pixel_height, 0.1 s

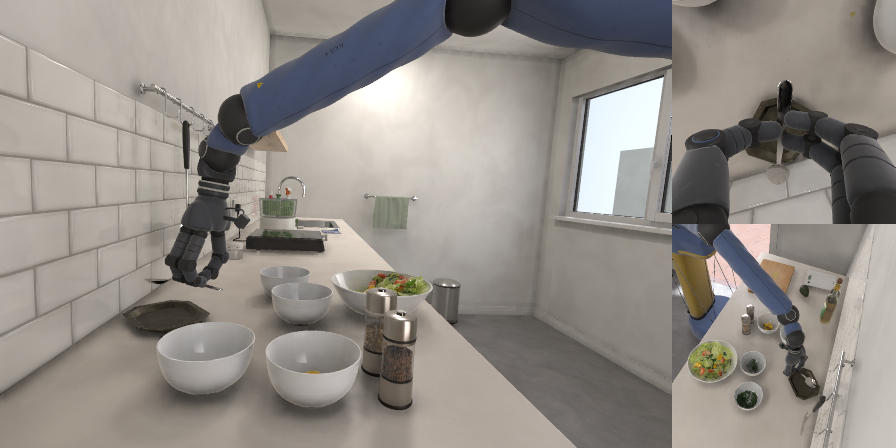R -268 205 697, -14 99 -5, -29 -9 -95, 0, tips 0 -14 159, 15 9 160, -15 8 160. Camera 291, 1 10 99, 100 -5 0

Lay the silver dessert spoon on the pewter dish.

R196282086t500502499i500497498m500497498
